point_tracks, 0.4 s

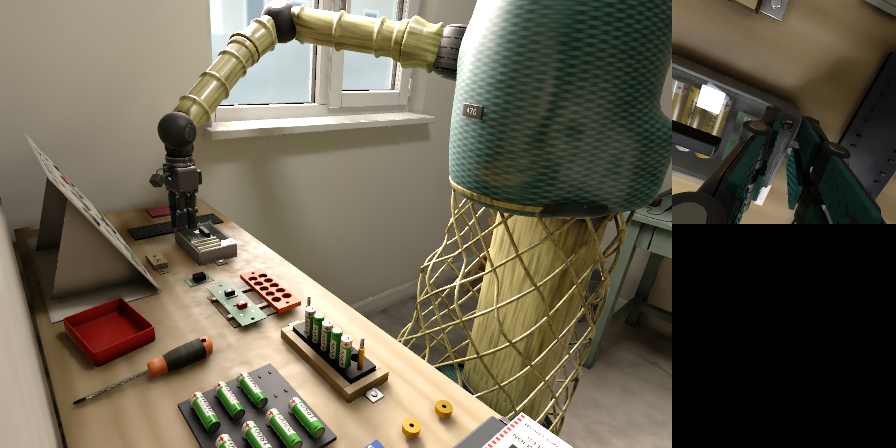R -391 -8 1089, -7 92 38, -71 -31 63, 17. Base. Camera 484, 6 -92 -38
0: (179.6, 174.9, 1.043)
1: (186.4, 222.2, 1.077)
2: (179.4, 217.7, 1.101)
base: (0.000, 0.000, 0.000)

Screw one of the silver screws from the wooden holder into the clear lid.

0: (180.2, 176.8, 1.036)
1: (182.7, 223.7, 1.072)
2: (184.5, 220.7, 1.091)
